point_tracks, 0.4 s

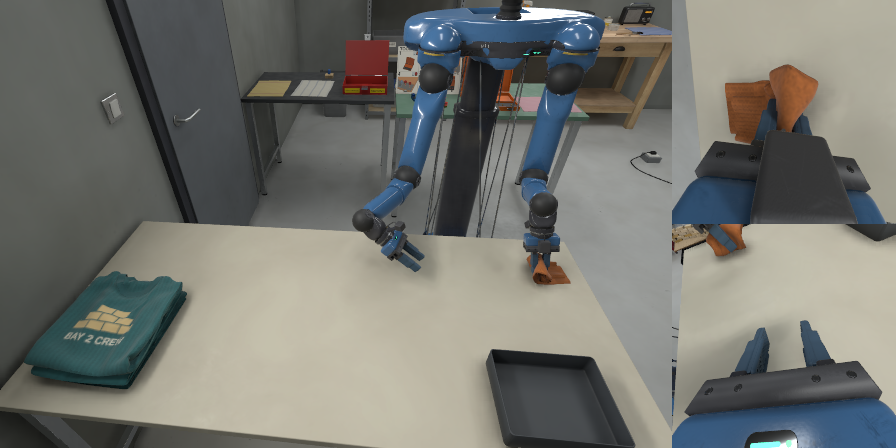R 267 124 1208, 79 61 5, -39 58 -72, 45. L 666 152 1209, 10 95 28, -96 3 26, 22. Base. Camera 907, -3 -79 -62
0: (387.7, 238.7, 1.201)
1: (418.8, 254.5, 1.231)
2: (414.2, 267.5, 1.184)
10: (540.5, 234.7, 1.175)
11: (531.5, 269.2, 1.215)
12: (545.6, 269.3, 1.204)
base: (0.000, 0.000, 0.000)

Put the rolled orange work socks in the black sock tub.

0: (387.7, 238.8, 1.201)
1: (418.8, 254.6, 1.231)
2: (414.2, 267.5, 1.184)
10: (543.7, 231.8, 1.167)
11: (533.8, 266.6, 1.207)
12: (547.0, 266.9, 1.197)
